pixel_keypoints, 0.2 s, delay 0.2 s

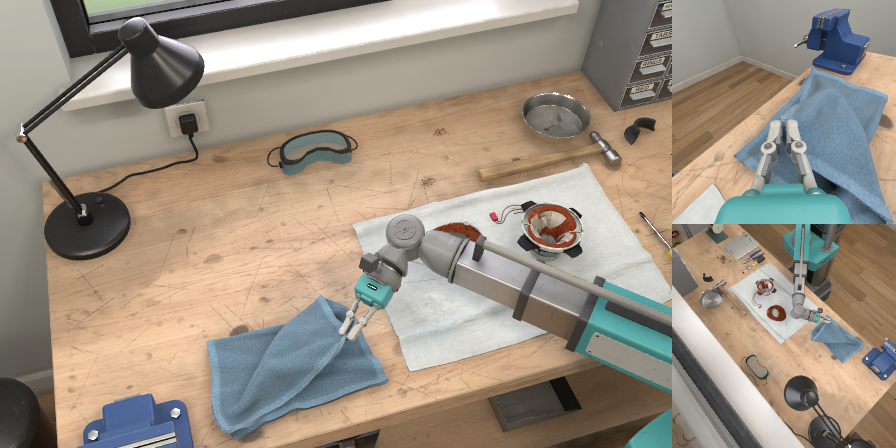R 22 182 1259, -52 81 -27, -83 -42 36, 3. Camera 1990, -1 -64 -77

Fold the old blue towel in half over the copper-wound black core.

R556588497529684507520677506
